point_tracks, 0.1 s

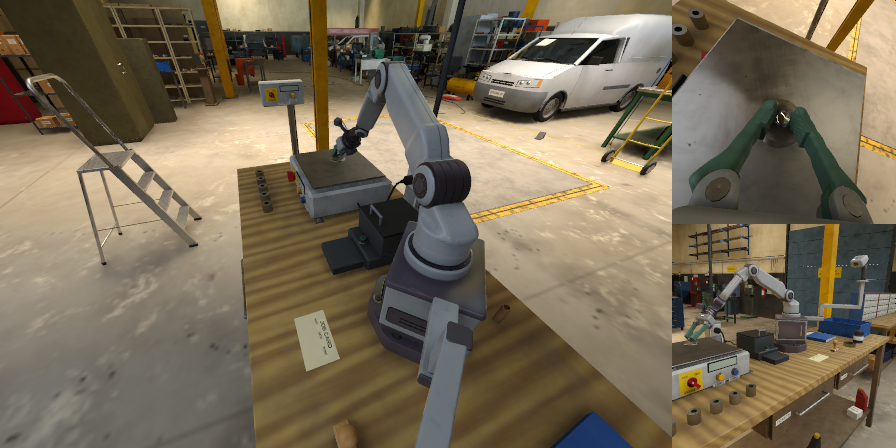R 8 -299 992, -37 9 92, 87 -31 38, 19. Camera 559, 0 -78 -62
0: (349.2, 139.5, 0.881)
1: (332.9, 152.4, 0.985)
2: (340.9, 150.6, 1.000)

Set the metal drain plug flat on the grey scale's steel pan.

0: (348.4, 141.5, 0.888)
1: (333.3, 153.7, 0.994)
2: (340.7, 152.2, 1.006)
